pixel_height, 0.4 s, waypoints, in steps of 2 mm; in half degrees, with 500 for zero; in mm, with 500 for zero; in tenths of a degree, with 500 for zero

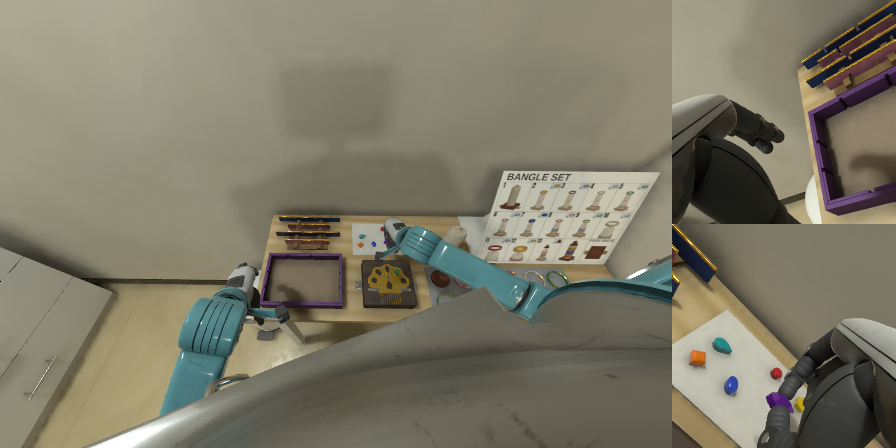R 163 611 355, 0 100 6, -6 -6 100, 2, tips 18 34 106, 19 57 108, 7 44 65. L -188 531 166, 0 100 0, 33 0 -94, 96, tips 15 12 123, 21 -106 124, 4 -106 125. Base. Camera 1482, 0 82 57, 100 0 0

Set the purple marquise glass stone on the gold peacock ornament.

R387251436499417501498t500503499i500497499m500500500 L256294475500500500500t500500500 B500500500
